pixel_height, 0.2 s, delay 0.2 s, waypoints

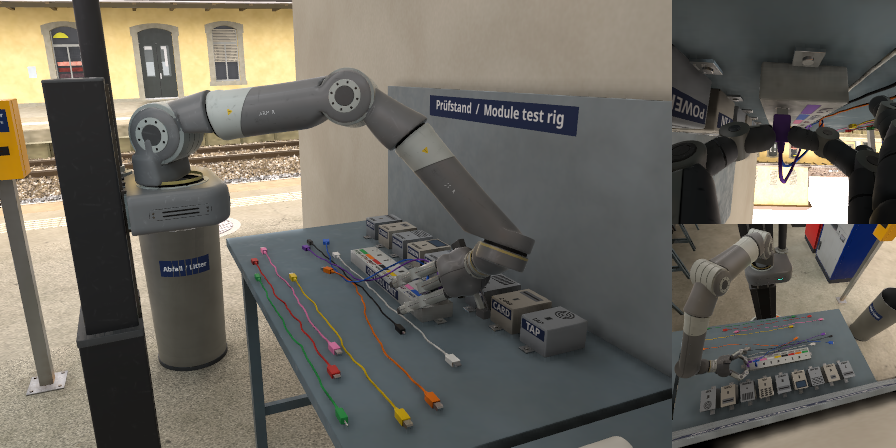R 217 492 1127, -29 60 74, -93 0 -36, 11, tips 0 -20 157, 30 95 177, 0 14 161, -30 95 176. Base. Camera 554, -1 28 96, 100 3 0

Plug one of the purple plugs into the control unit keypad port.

R437290056500500501489t500521487i500500500m500466474r500499500 B500500500
